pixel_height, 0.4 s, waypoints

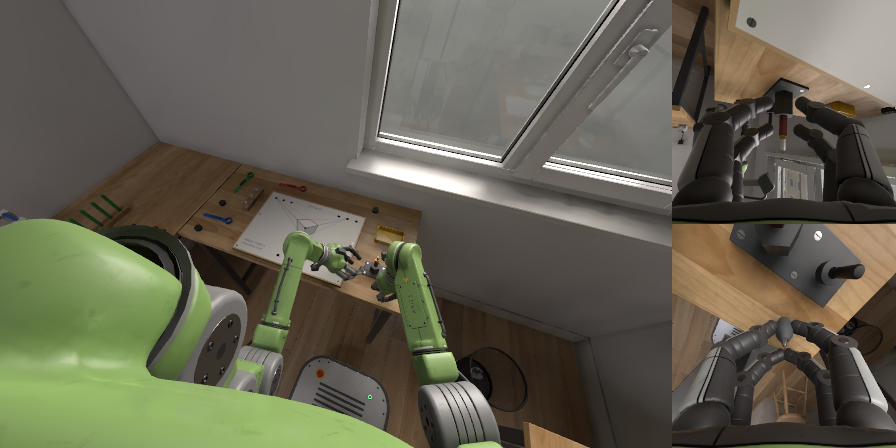R 171 766 270, 0 100 0, 97 0 24, 11, tips 19 -13 146, 18 14 146, -18 5 145, -18 -5 145. L 69 730 358, 69 71 12, -16 0 99, 24, tips 18 20 146, 18 -20 146, -18 -20 146, -18 20 146. Base. Camera 805, 0 81 59, 100 0 0

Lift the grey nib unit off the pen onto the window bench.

R384295021501500500489t500526486i500463477m500467477r500533477 L355264075499502500501t500500500i500500500m500500500r500500500 B500500500
